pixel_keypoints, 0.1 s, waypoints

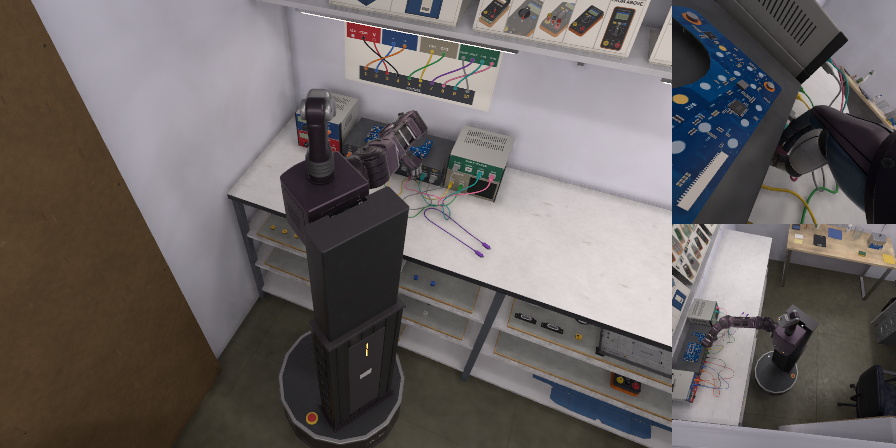R 300 -197 1843, 6 65 76, 89 31 -34, 10, tips 12 27 104, 18 51 105, 4 50 105, -10 46 102, -23 47 92. Base. Camera 2125, -3 -65 -76

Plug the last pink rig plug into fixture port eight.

R577388501573423500577424502t501522491i499488495m500491496r500500500 B501500500
